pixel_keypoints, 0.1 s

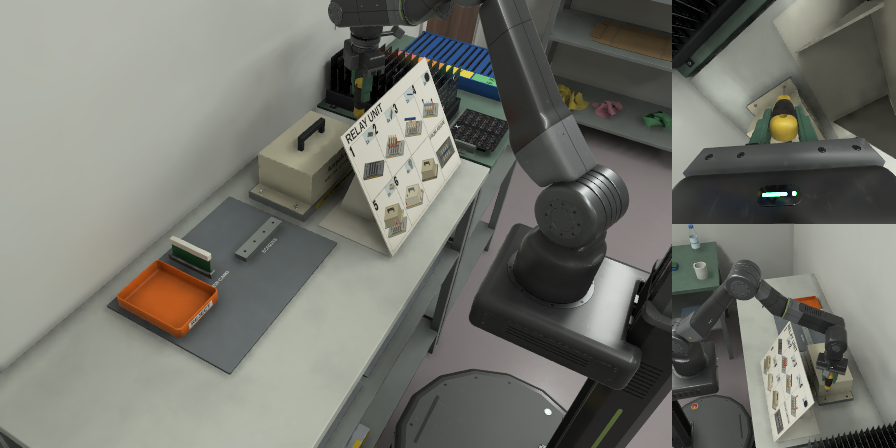R 61 -322 1450, -5 74 67, 52 59 -62, 31. Base. Camera 934, 5 -74 -68

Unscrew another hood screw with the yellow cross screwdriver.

R526236501516301495530309507 B500500500
